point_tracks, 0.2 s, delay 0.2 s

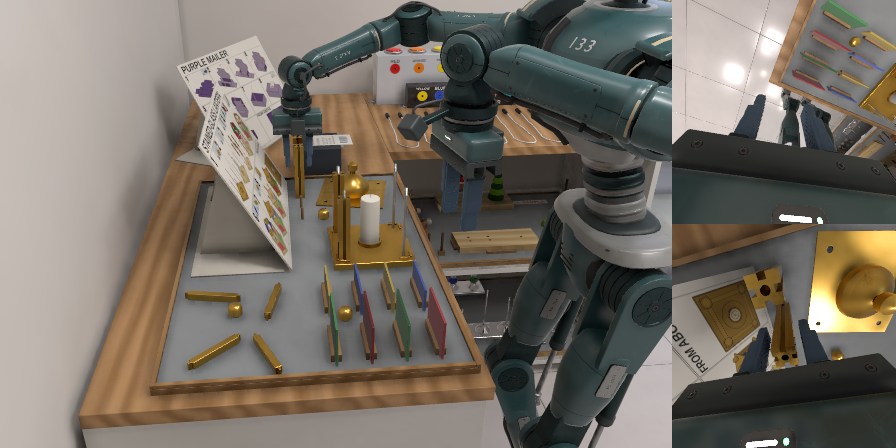R -87 -147 1499, 1 89 46, 100 -5 8, 38. L 163 -16 854, 1 89 46, -27 -44 86, 47. Base. Camera 665, -1 -89 -46
0: (295.7, 110.0, 1.444)
1: (285.2, 160.3, 1.497)
2: (309.9, 159.2, 1.502)
10: (465.9, 124.5, 0.799)
11: (447.4, 200.8, 0.882)
12: (469.4, 222.2, 0.825)
base: (0.000, 0.000, 0.000)

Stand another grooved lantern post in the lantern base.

0: (295.6, 109.5, 1.444)
1: (292.8, 159.5, 1.499)
2: (302.1, 159.1, 1.500)
10: (465.9, 124.2, 0.799)
11: (447.4, 200.5, 0.882)
12: (469.4, 221.9, 0.825)
